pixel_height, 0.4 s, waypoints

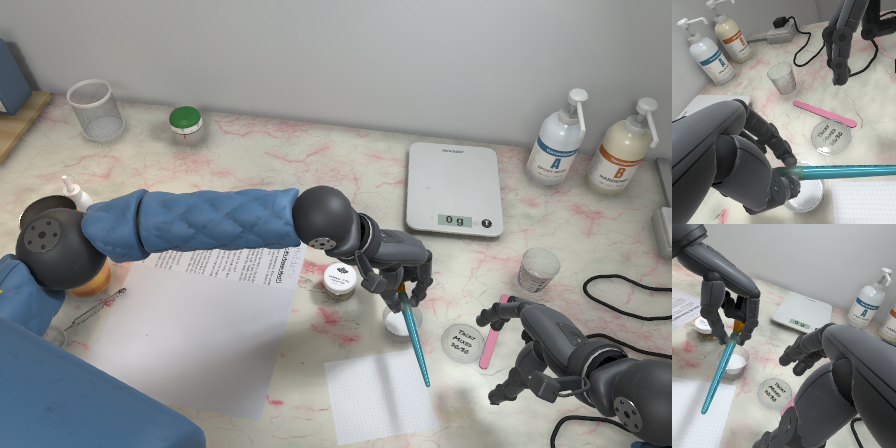R 201 631 289, -40 92 7, 10 -3 99, 81, tips 16 -2 124, 28 96 125, 6 96 124, -13 40 66. L 98 669 392, 9 97 -22, -82 -6 -57, 1, tips 17 -34 123, 25 -59 125, 6 -45 63, -13 -42 57. Camera 759, 0 78 62, 100 0 0

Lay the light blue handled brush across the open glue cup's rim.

R495355128500500500501t500500500i500500500m500500500r500501499 L401302081499500499499t502491497i499509496m500500500r500501501
